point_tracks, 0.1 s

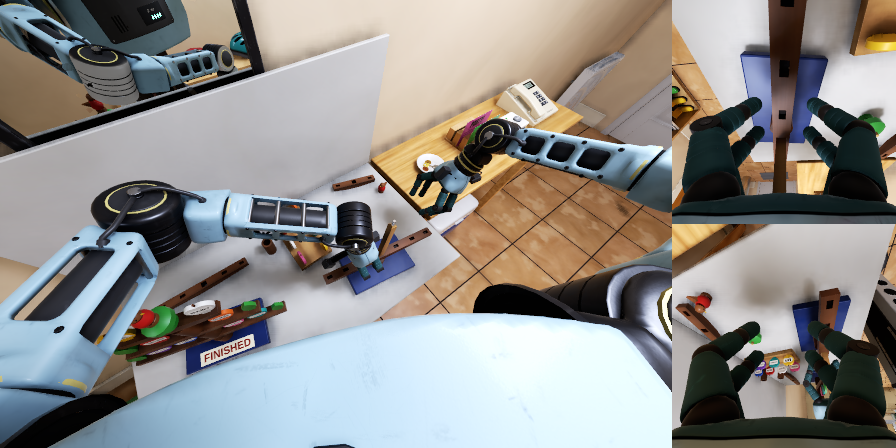R 243 -62 625, -41 53 74, 22 85 -48, 49, tips 19 -33 131, 19 32 131, -19 33 131, -19 -32 131. L 72 93 595, 18 41 89, -46 -77 45, 46, tips 19 31 131, 19 -31 131, -19 -31 131, -19 31 131. Base. Head -14 60. Camera 662, 0 -50 -87
0: (457.3, 170.7, 0.536)
1: (417.2, 191.2, 0.641)
2: (427.3, 211.0, 0.609)
3: (0.019, -0.033, 0.131)
4: (0.019, 0.032, 0.131)
5: (-0.019, 0.033, 0.131)
6: (-0.019, -0.032, 0.131)
10: (357.8, 243.2, 0.488)
11: (355.8, 247.9, 0.610)
12: (368.6, 268.6, 0.581)
13: (0.019, 0.031, 0.131)
14: (0.019, -0.031, 0.131)
15: (-0.019, -0.031, 0.131)
16: (-0.019, 0.031, 0.131)
base: (0.000, 0.000, 0.000)
head: (-0.243, 1.049)

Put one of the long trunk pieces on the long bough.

0: (457.1, 170.7, 0.536)
1: (417.0, 191.1, 0.642)
2: (427.1, 211.0, 0.608)
3: (0.019, -0.033, 0.132)
4: (0.019, 0.033, 0.131)
10: (340.6, 239.8, 0.469)
11: (343.1, 243.5, 0.592)
12: (357.6, 264.7, 0.562)
13: (0.019, 0.032, 0.131)
14: (0.019, -0.032, 0.131)
15: (-0.019, -0.032, 0.131)
16: (-0.019, 0.032, 0.131)
